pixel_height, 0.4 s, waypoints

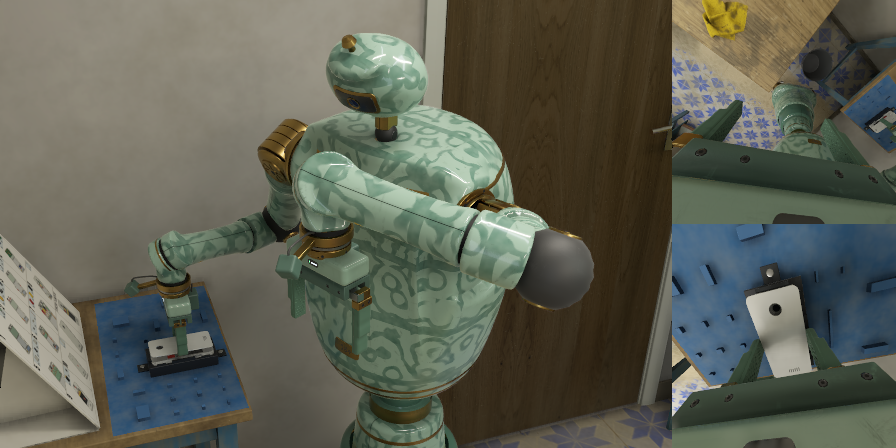R -335 1019 1466, 0 100 0, -31 0 95, 60. L -15 638 952, 0 100 0, -69 0 72, 110. Base. Camera 1074, 0 45 89, 100 1 0

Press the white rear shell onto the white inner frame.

R179340052500500500497 L327324436 B500500500
